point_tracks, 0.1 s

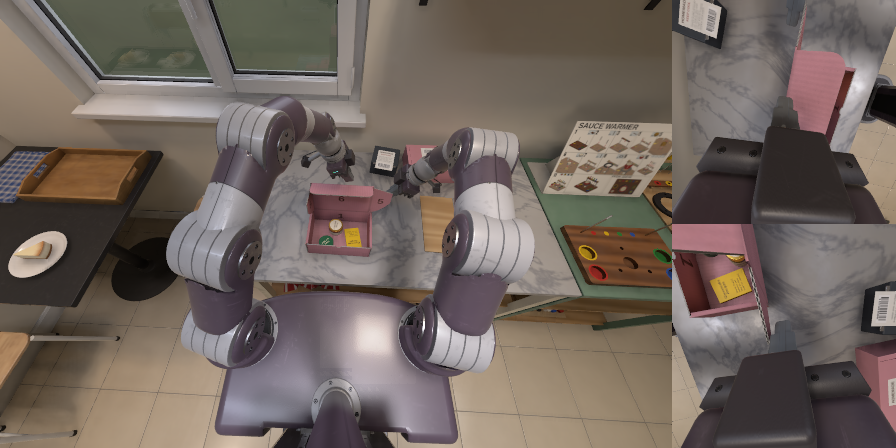R 195 -109 862, -43 31 85, 8 -92 38, 0. L 41 -151 774, 35 36 86, -7 93 -36, 0. Base. Camera 865, 0 -50 -86
0: (412.5, 176.7, 0.761)
1: (389.1, 195.1, 0.859)
2: (389.1, 190.2, 0.866)
10: (334.4, 153.7, 0.671)
11: (347.5, 179.0, 0.771)
12: (347.8, 173.7, 0.778)
base: (0.000, 0.000, 0.000)

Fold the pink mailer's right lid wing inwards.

0: (412.5, 176.9, 0.762)
1: (389.2, 195.2, 0.860)
2: (389.1, 190.4, 0.867)
10: (334.3, 153.7, 0.671)
11: (347.4, 179.0, 0.771)
12: (347.7, 173.7, 0.778)
